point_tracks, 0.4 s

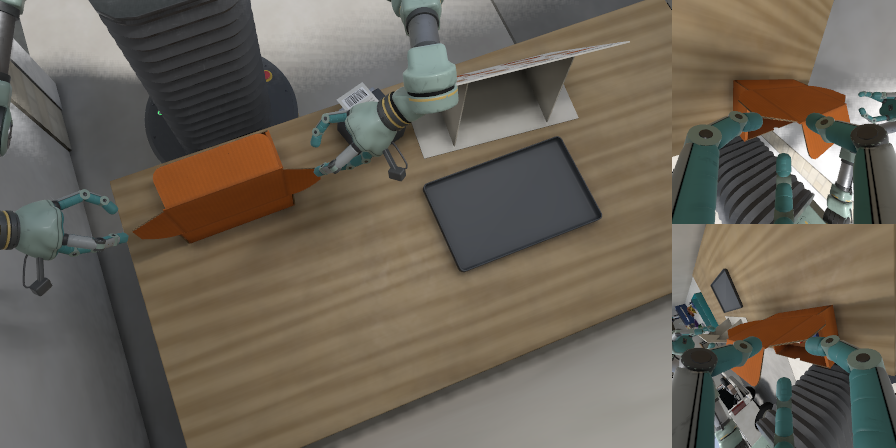R -391 10 909, 66 0 75, -69 -38 62, 53, tips 0 -35 147, 30 17 146, -30 17 146. L -17 -119 952, -69 39 61, -26 66 -71, 53, tips 0 35 146, 30 -17 147, -30 -17 147. Base. Camera 1956, 2 -27 -96
0: (33.6, 229.0, 0.819)
1: (118.5, 237.0, 0.886)
2: (100.7, 220.6, 0.931)
3: (0.000, -0.035, 0.147)
4: (0.030, 0.017, 0.146)
5: (-0.030, 0.017, 0.146)
10: (374.3, 124.3, 0.878)
11: (320.1, 169.3, 0.926)
12: (331.1, 146.4, 0.977)
13: (0.000, 0.035, 0.146)
14: (0.030, -0.017, 0.147)
15: (-0.030, -0.017, 0.147)
base: (0.000, 0.000, 0.000)

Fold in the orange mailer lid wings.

0: (45.9, 228.8, 0.832)
1: (128.7, 236.7, 0.900)
2: (110.6, 220.6, 0.944)
4: (0.029, 0.016, 0.146)
10: (367.0, 129.2, 0.890)
11: (313.9, 173.6, 0.937)
12: (325.0, 150.5, 0.989)
13: (0.000, 0.035, 0.147)
15: (-0.030, -0.018, 0.147)
